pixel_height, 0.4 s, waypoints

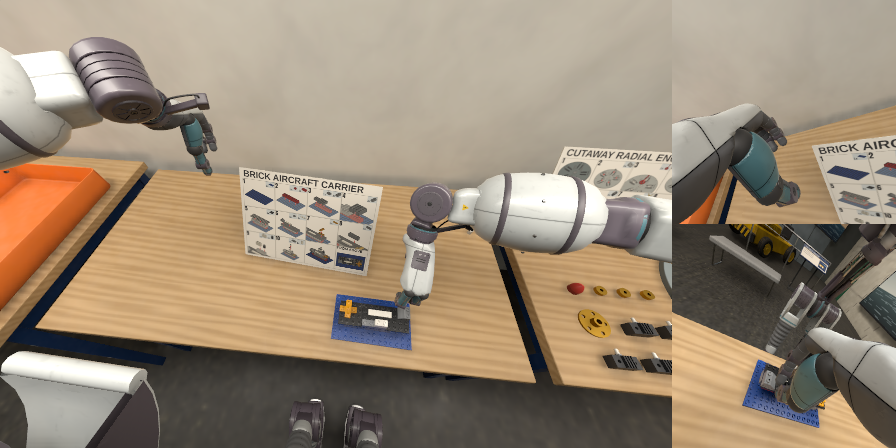R 186 605 213, -2 100 -1, -30 -2 -95, 1, tips 22 47 152, 31 66 153, 5 70 155. L -321 384 482, 0 100 0, 24 0 -97, 69, tips 21 -13 153, 30 -103 155, 6 -102 154. Base. Camera 735, 0 81 58, 100 0 0

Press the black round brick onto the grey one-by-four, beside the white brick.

R379308137502500498499t500513496i499495499m501491496 L206155350500499500499t499501500m500500500 B500500500
